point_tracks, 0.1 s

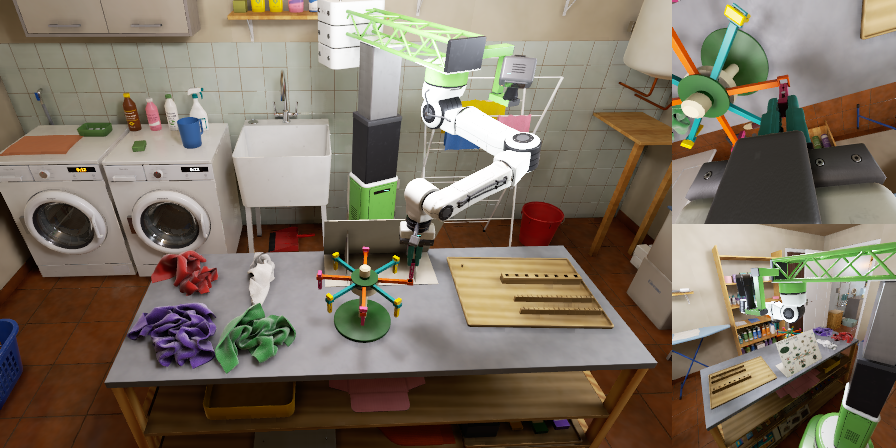R 229 107 1277, -1 83 56, 100 5 -7, 11. Base. Camera 1074, 0 -83 -56
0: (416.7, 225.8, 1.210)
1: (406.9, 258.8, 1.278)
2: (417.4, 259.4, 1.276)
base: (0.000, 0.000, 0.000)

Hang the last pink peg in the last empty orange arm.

0: (416.4, 227.2, 1.212)
1: (408.5, 260.1, 1.280)
2: (415.2, 260.5, 1.279)
